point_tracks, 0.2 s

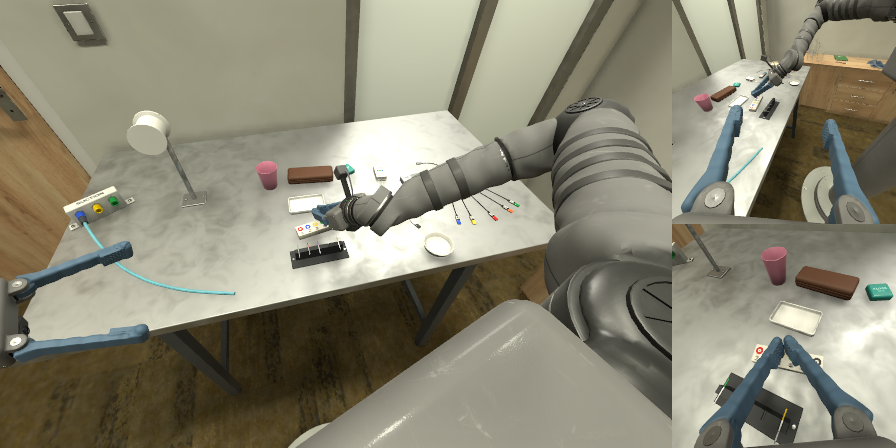R -45 -32 776, -53 -3 84, 73 -52 45, 1. L -293 93 411, 81 -18 56, 48 75 -46, 124. Camera 625, 0 -66 -75
0: (343.2, 210.8, 0.674)
1: (315.3, 213.2, 0.771)
2: (321.2, 209.3, 0.781)
10: (7.4, 318.8, 0.343)
11: (137.9, 334.9, 0.378)
12: (122.0, 248.3, 0.444)

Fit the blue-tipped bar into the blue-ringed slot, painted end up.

0: (346.4, 206.6, 0.680)
1: (314.4, 213.3, 0.767)
2: (319.4, 208.8, 0.778)
10: (7.5, 318.7, 0.343)
11: (138.0, 334.8, 0.378)
12: (122.1, 248.3, 0.444)
